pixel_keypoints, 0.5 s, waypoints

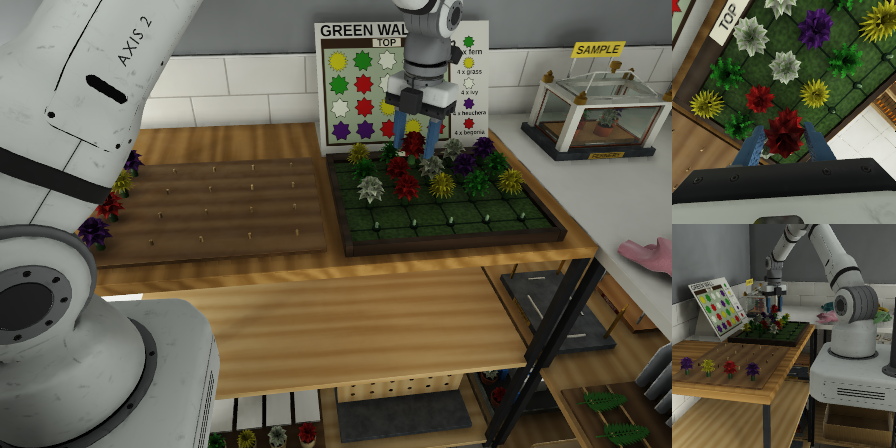R 142 -143 762, -1 78 62, 79 39 -47, 52. Base. Camera 499, 2 -78 -62

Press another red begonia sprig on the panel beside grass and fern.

R712316449673406451708423456
